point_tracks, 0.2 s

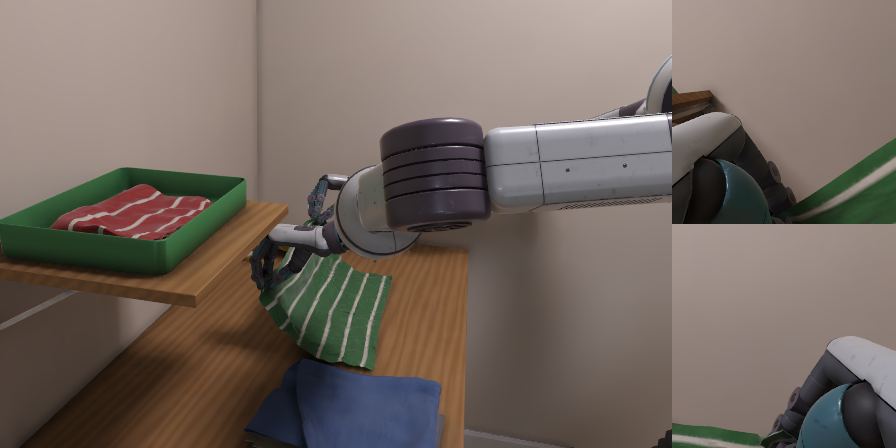R -50 -23 1562, -53 80 -27, -84 -55 2, 0, tips 20 46 154, 30 61 154, 6 60 154. L -139 112 1184, -50 80 34, 84 54 -3, 0, tips 21 -47 154, 31 -63 155, 6 -62 155. Base. Camera 669, 4 -94 -33
0: (340.1, 179.2, 1.594)
1: (319.5, 216.3, 1.562)
2: (313.3, 212.2, 1.562)
3: (0.020, 0.046, 0.154)
4: (0.030, 0.061, 0.154)
5: (0.006, 0.060, 0.154)
10: (294.7, 231.2, 1.143)
11: (270.7, 280.6, 1.184)
12: (262.5, 275.3, 1.185)
13: (0.021, -0.047, 0.154)
14: (0.031, -0.063, 0.155)
15: (0.006, -0.062, 0.155)
base: (0.000, 0.000, 0.000)

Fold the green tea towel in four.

0: (338.0, 181.3, 1.597)
1: (316.6, 218.1, 1.566)
2: (310.4, 213.9, 1.566)
3: (0.023, 0.063, 0.148)
4: (0.029, 0.050, 0.150)
5: (0.007, 0.056, 0.152)
10: (291.8, 233.9, 1.145)
11: (267.1, 282.6, 1.186)
12: (258.8, 277.0, 1.187)
13: (0.023, -0.065, 0.148)
14: (0.029, -0.051, 0.150)
15: (0.007, -0.056, 0.153)
